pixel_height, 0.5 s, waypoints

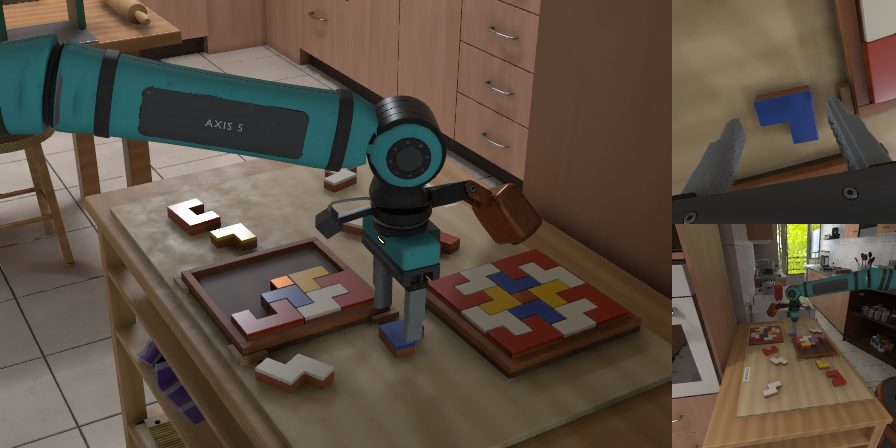R 72 646 990, 0 100 1, -40 -1 92, 67. Camera 704, 0 47 88, 100 0 0

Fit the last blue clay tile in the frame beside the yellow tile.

R395329033500502500500
